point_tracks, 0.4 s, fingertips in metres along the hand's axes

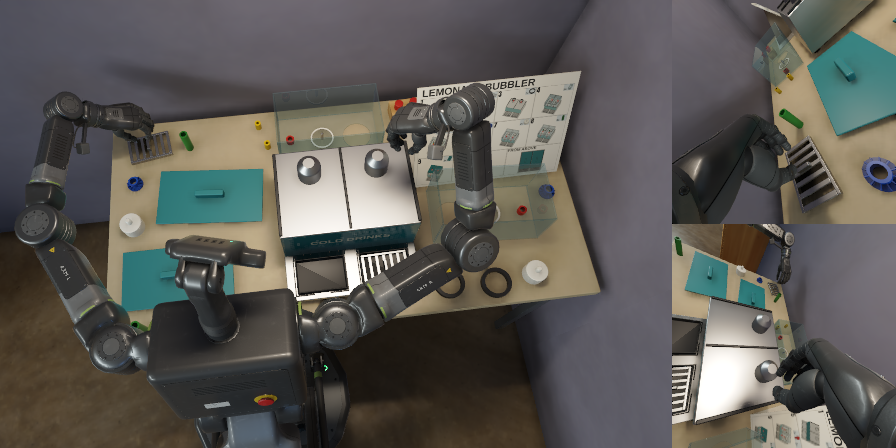R 152 -168 1144, 5 39 92, -88 -41 22, 14, tips 15 32 124, 21 61 125, 4 62 125, -13 62 121, -28 64 109. L -541 -242 1436, 5 25 97, -96 28 -2, 22, tips 15 -28 124, 21 -65 126, 4 -66 126, -12 -66 122, -28 -68 109. Base. Camera 1343, 1 -36 -93
0: (408.7, 114.7, 1.034)
1: (411.4, 149.5, 1.140)
2: (397.2, 143.6, 1.148)
3 thumb: (0.015, 0.032, 0.124)
4 index: (0.021, 0.061, 0.125)
5 middle: (0.004, 0.062, 0.125)
6 ring: (-0.013, 0.062, 0.121)
7 little: (-0.028, 0.064, 0.109)
10: (119.5, 115.9, 1.320)
11: (131.6, 137.5, 1.435)
12: (146.4, 133.3, 1.436)
13 thumb: (0.015, -0.028, 0.124)
14 index: (0.021, -0.065, 0.126)
15 middle: (0.004, -0.066, 0.126)
16 ring: (-0.012, -0.066, 0.122)
17 little: (-0.028, -0.068, 0.109)
base: (0.000, 0.000, 0.000)

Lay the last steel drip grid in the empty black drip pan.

0: (457.2, 114.5, 1.055)
1: (455.7, 148.6, 1.161)
2: (441.4, 142.8, 1.169)
3 thumb: (0.015, 0.032, 0.125)
4 index: (0.021, 0.062, 0.126)
7 little: (-0.027, 0.064, 0.109)
10: (124.1, 120.3, 1.354)
11: (135.6, 140.8, 1.469)
12: (150.0, 136.8, 1.470)
13 thumb: (0.015, -0.028, 0.125)
15 middle: (0.003, -0.066, 0.125)
